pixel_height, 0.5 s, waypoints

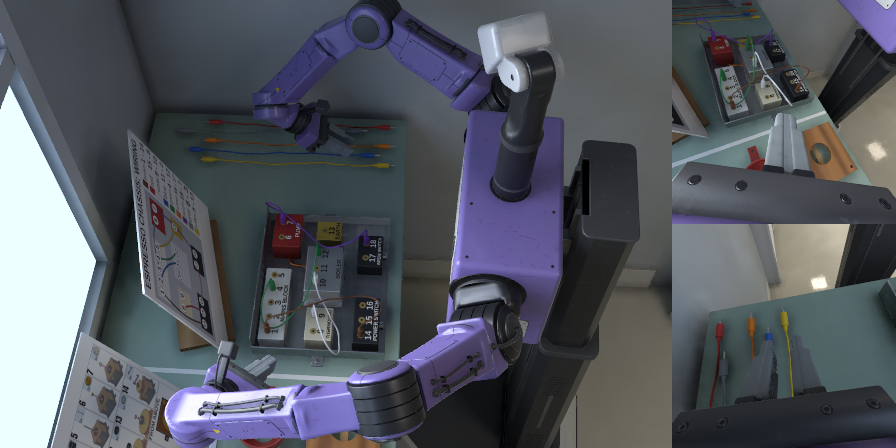R -28 1551 1266, 77 64 -4, -6 1 -100, 19. L -165 1387 648, 46 57 68, 83 0 -56, 0. Base. Camera 1624, -3 83 56, 100 3 0

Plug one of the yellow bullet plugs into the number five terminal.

R375157032498500487500 L267365237500500500501 B500500500
